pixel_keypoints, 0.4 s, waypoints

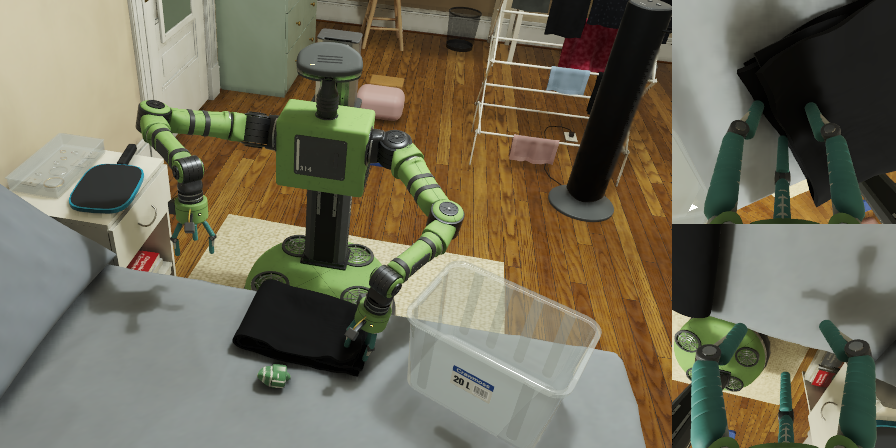R -381 64 1663, -3 88 47, -76 28 -58, 89. L 63 319 1601, -24 79 56, -96 -28 -2, 55. Camera 1222, 6 -81 -58

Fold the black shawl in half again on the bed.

R356475500 L535631500508673499529684501
